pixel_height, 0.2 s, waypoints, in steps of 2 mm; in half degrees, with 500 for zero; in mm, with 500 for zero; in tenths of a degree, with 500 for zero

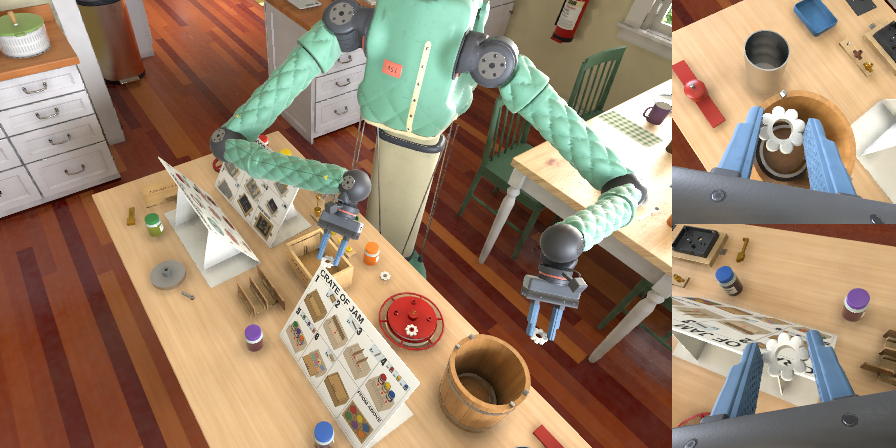R 25 944 758, -31 69 -65, -90 -1 43, 38. L 511 888 516, -15 75 -65, -98 -1 21, 35. Base. Camera 2053, 4 73 68, 100 -5 0

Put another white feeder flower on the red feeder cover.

R345261545497485501490 L540331583500500500466 B500500500
